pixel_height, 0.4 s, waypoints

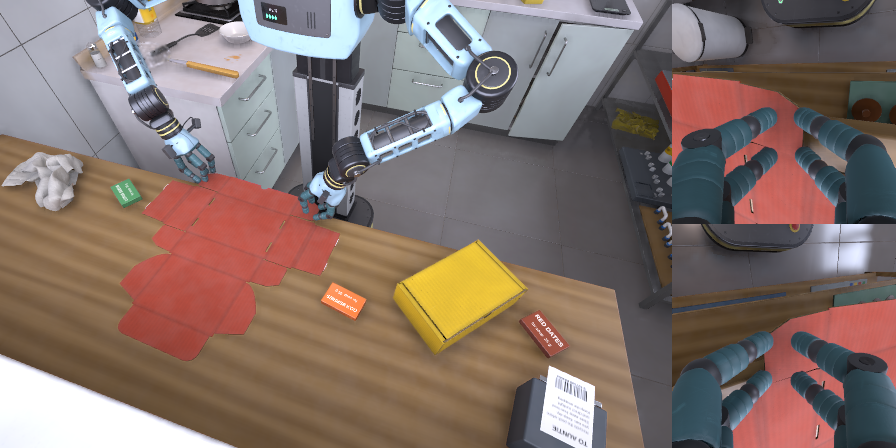R -362 704 727, 39 91 -15, 85 -42 -33, 13, tips 19 -16 132, 19 13 131, -19 13 131, -19 -18 133. L -49 702 602, -39 91 15, 84 42 -34, 12, tips 19 15 132, 19 -13 131, -19 -13 131, -19 17 133. Base. Camera 730, 1 79 62, 100 -1 0

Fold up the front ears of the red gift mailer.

R214166066500500499488t500506498i500500500m500500500r500504498 L310195067500500500488t500497499i500500500m500500500r500496498 B500500500
